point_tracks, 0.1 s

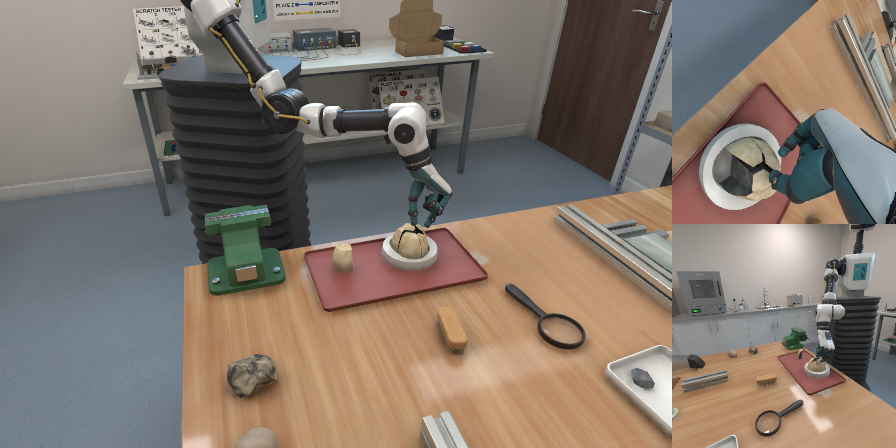R 198 -7 1064, -22 95 20, 92 13 38, 10, tips 15 30 124, 15 65 126, 7 45 64, -10 42 57, -22 42 51. Base. Camera 660, -2 -84 -54
0: (434.2, 169.3, 1.040)
1: (415.0, 219.0, 1.058)
2: (425.9, 220.8, 1.070)
3: (0.015, 0.030, 0.124)
4: (0.015, 0.065, 0.126)
5: (0.007, 0.045, 0.064)
6: (-0.010, 0.042, 0.057)
7: (-0.022, 0.042, 0.051)
base: (0.000, 0.000, 0.000)

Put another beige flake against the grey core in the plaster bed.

0: (434.1, 165.8, 1.035)
1: (412.6, 215.2, 1.051)
2: (424.6, 217.7, 1.064)
3: (0.015, 0.026, 0.125)
5: (0.007, 0.044, 0.065)
6: (-0.010, 0.042, 0.058)
7: (-0.022, 0.041, 0.052)
